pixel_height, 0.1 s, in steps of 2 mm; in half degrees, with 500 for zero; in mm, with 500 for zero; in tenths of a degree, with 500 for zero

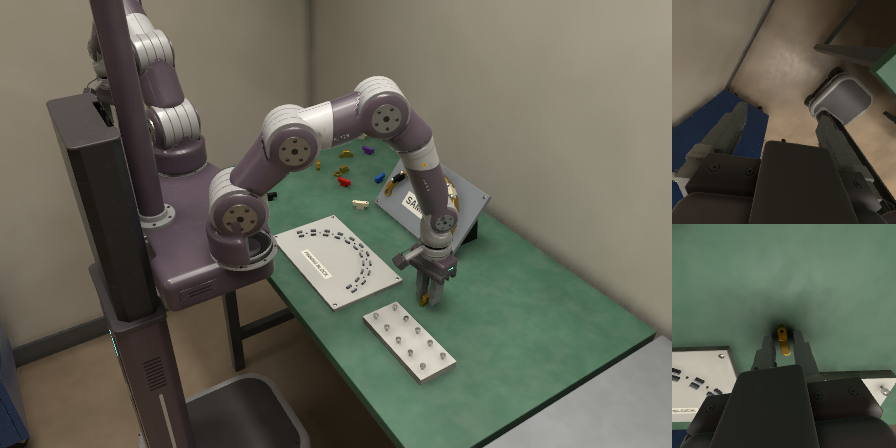R 211 880 952, 0 100 0, 64 0 -77, 27. L -626 754 1536, 0 100 0, 85 0 -53, 94. Base. Camera 1753, 0 59 81, 100 -1 0

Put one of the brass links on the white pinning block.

R427294436500500500473 L120124499 B500500500
